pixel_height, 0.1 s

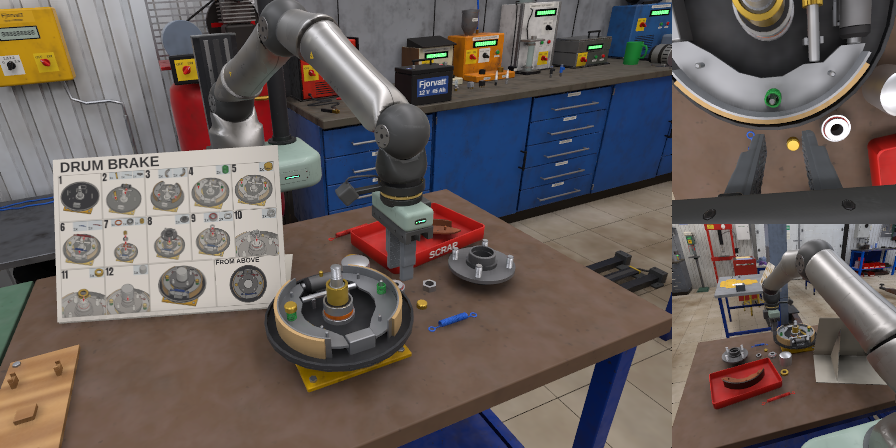R 83 383 603, 0 100 0, -37 0 93, 31. Camera 487, -3 44 90, 100 6 0

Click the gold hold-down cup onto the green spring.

R414275074500500500499
